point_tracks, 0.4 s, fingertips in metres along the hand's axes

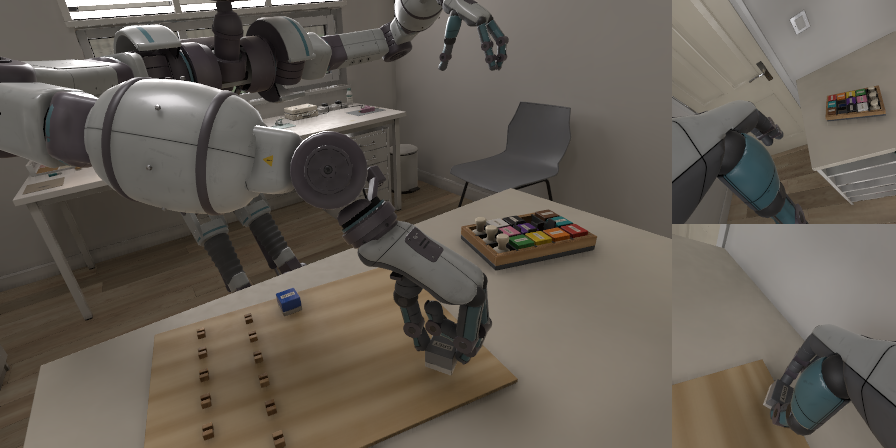R 131 148 471, 13 90 42, 84 13 -53, 15, tips 21 34 153, 23 84 155, 9 54 84. L 341 -414 981, 10 89 45, -70 -26 67, 119, tips 22 14 152, 30 -130 154, 6 -130 154. Camera 425, -10 -89 -44
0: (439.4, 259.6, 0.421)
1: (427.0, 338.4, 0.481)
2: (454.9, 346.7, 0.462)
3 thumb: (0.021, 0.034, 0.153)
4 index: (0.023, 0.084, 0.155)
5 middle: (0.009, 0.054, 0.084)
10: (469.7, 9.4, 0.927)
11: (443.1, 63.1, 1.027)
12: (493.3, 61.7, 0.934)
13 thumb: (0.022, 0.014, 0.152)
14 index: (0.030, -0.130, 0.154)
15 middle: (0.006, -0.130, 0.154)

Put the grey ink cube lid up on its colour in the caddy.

0: (467.9, 202.6, 0.463)
1: (458.6, 282.4, 0.520)
2: (473.0, 286.8, 0.507)
3 thumb: (0.022, 0.040, 0.152)
4 index: (0.024, 0.078, 0.154)
5 middle: (0.009, 0.054, 0.081)
10: (469.7, 9.4, 0.928)
11: (443.1, 63.1, 1.028)
12: (493.2, 61.7, 0.935)
